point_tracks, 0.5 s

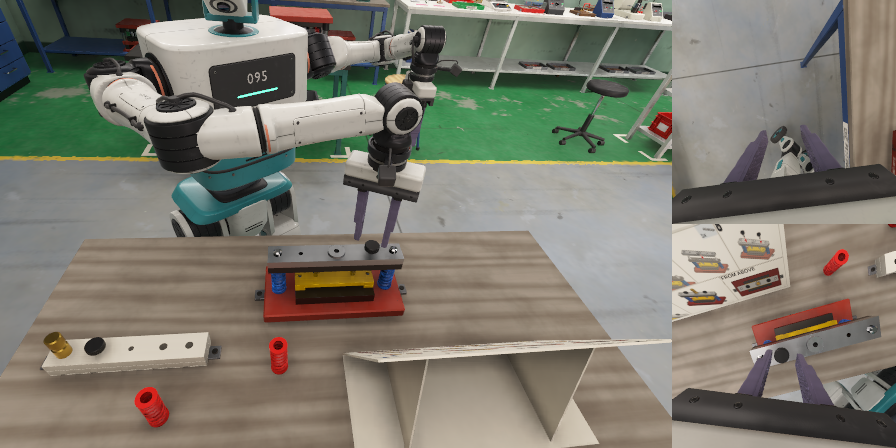R 71 23 688, -8 75 66, -95 -26 18, 43. L 212 -258 1029, -7 75 66, 11 66 -74, 60. Base. Camera 643, 7 -75 -66
0: (381.0, 184.8, 0.609)
1: (386.7, 239.1, 0.682)
2: (355.5, 230.6, 0.694)
10: (416.4, 94.7, 0.950)
11: (410.9, 141.9, 0.999)
12: (403.6, 128.9, 1.059)
base: (0.000, 0.000, 0.000)

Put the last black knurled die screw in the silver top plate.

0: (326.0, 186.1, 0.567)
1: (341.7, 239.3, 0.650)
2: (302.6, 239.4, 0.642)
10: (416.3, 94.6, 0.950)
11: (410.8, 141.7, 0.999)
12: (403.6, 128.8, 1.058)
